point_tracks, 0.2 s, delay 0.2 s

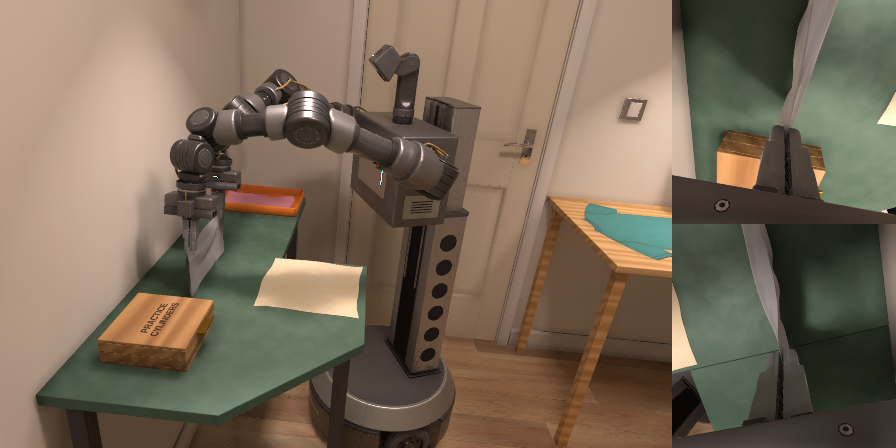R -323 -29 1292, -8 96 27, -99 -10 6, 2. L -342 49 1107, -9 97 24, 99 11 -6, 2. Base. Camera 642, 7 -91 -40
0: (218.0, 169.2, 1.260)
1: (221.4, 212.9, 1.291)
2: (213.5, 212.1, 1.292)
10: (190.7, 193.8, 1.079)
11: (194.4, 244.4, 1.107)
12: (185.1, 243.3, 1.108)
base: (0.000, 0.000, 0.000)

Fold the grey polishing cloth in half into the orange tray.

0: (229.1, 164.6, 1.255)
1: (231.5, 208.5, 1.287)
2: (224.1, 207.5, 1.290)
10: (196.4, 187.9, 1.078)
11: (199.0, 238.7, 1.105)
12: (190.4, 237.3, 1.108)
base: (0.000, 0.000, 0.001)
